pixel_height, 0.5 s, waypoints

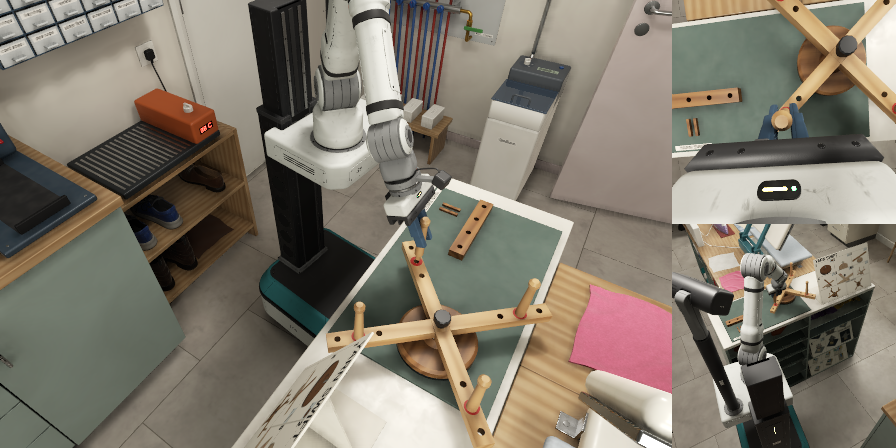R 166 663 612, 35 91 -23, -56 0 -83, 15. Base. Camera 820, -1 71 70, 100 2 0

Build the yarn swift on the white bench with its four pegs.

R420240147500500500485
